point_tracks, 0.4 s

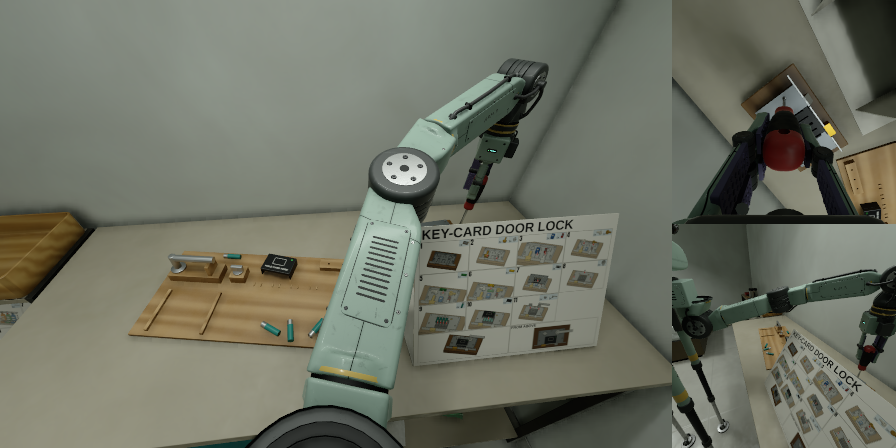R 350 -91 663, 0 75 66, -44 60 -67, 30. Base. Camera 1355, 0 -75 -66
0: (491.5, 142.3, 0.583)
1: (473.4, 182.4, 0.680)
2: (471.8, 192.4, 0.646)
base: (0.000, 0.000, 0.000)

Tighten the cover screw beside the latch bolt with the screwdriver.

0: (491.9, 142.2, 0.586)
1: (480.7, 186.5, 0.668)
2: (465.6, 187.7, 0.663)
